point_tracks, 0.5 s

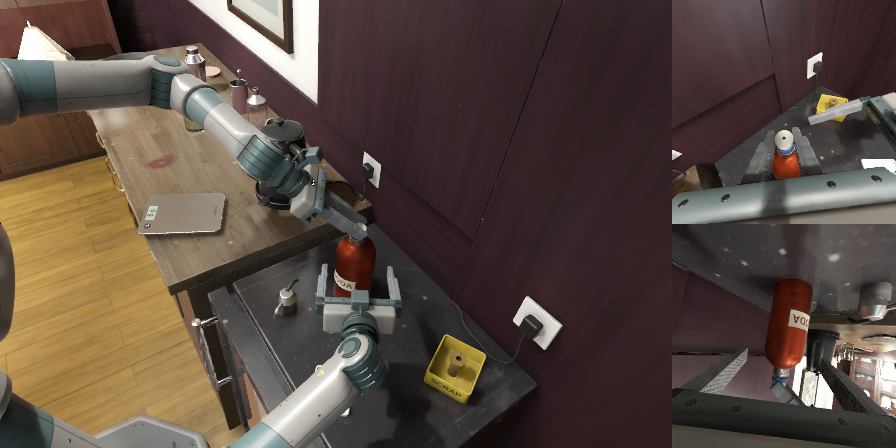R 46 104 908, 2 -46 89, -100 -4 1, 128. L 51 8 921, 75 51 42, -4 67 -74, 31. Base. Camera 855, 4 -74 -68
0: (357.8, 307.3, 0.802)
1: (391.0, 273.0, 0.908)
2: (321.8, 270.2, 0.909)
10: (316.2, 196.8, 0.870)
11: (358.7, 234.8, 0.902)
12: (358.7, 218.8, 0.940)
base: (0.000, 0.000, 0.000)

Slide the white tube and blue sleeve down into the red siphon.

0: (364.1, 304.2, 0.795)
1: (392.2, 282.4, 0.915)
2: (323.4, 281.8, 0.908)
10: (316.4, 198.4, 0.873)
11: (358.7, 231.2, 0.916)
12: (358.7, 224.9, 0.931)
